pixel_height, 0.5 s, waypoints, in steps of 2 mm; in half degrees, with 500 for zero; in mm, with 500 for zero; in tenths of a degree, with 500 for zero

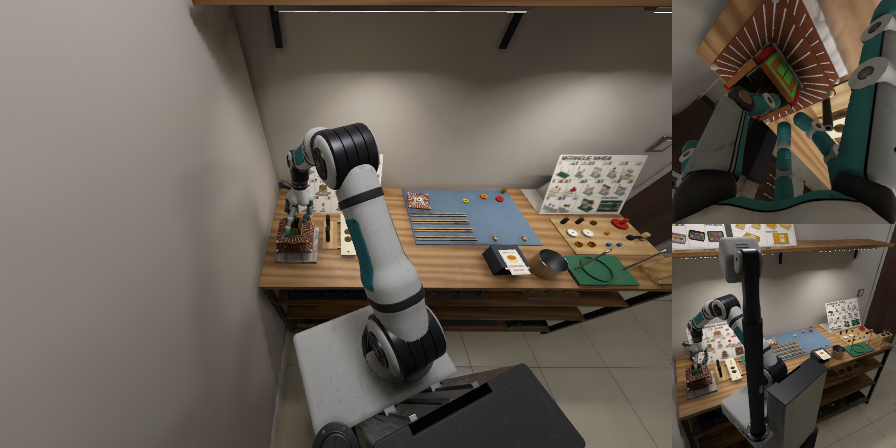R -146 715 594, -8 97 -21, 100 8 -2, 24, tips 0 -21 147, 108 -35 134, 12 16 146, -11 16 146, -112 -36 129. Base. Camera 1761, 0 79 62, 100 0 0

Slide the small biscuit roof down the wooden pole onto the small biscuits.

R316205543514508494541t500479500i506498494m513518501r487518501l499500500 B500500500
